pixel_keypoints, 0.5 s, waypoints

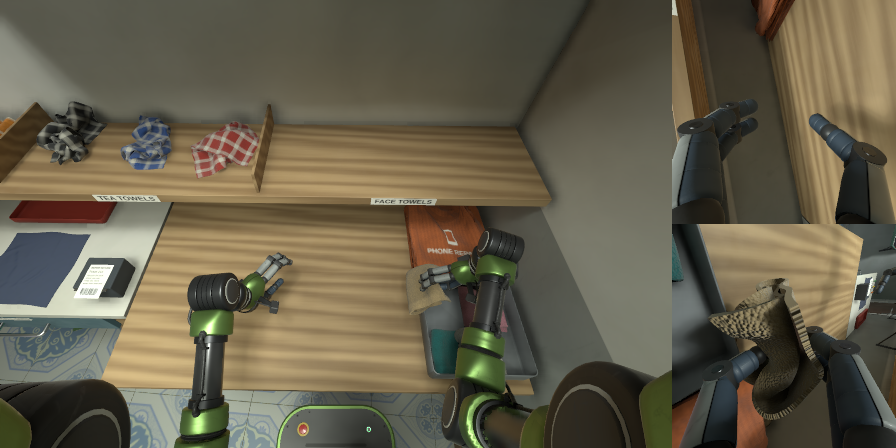R 253 170 853, -72 40 57, -69 -42 -58, 9, tips 0 -13 143, 12 13 147, -12 13 147. L -144 127 814, 50 -29 82, -28 84 47, 56, tips 0 37 145, 12 -36 146, -12 -36 146. Base. Head 0 54. Camera 968, 0 -58 -81

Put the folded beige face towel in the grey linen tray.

R651575501609596498606593504t500516493i500483492m500483492 L412602500442584498448555502t500501500i500500500m500500500 B500500500 E500500
